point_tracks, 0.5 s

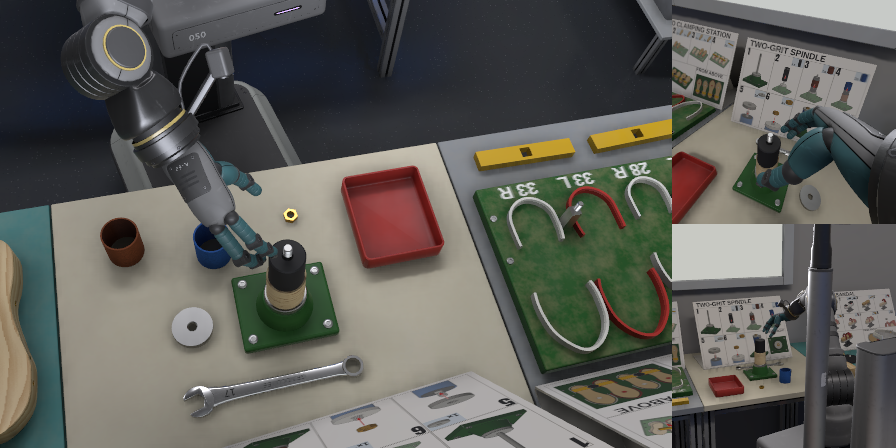R -80 -4 716, 49 30 82, 21 87 -44, 64, tips 13 1 104, 18 77 106, 3 77 105. Camera 824, 9 -47 -88
0: (180.8, 178.3, 0.618)
1: (251.8, 185.0, 0.735)
2: (264.4, 254.8, 0.698)
3: (0.013, 0.001, 0.104)
4: (0.018, 0.077, 0.106)
5: (0.003, 0.077, 0.105)

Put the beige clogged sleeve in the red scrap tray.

0: (216.7, 225.7, 0.650)
1: (280.0, 227.6, 0.766)
2: (291.9, 294.1, 0.730)
3: (0.013, 0.004, 0.104)
4: (0.018, 0.078, 0.106)
5: (0.003, 0.075, 0.105)
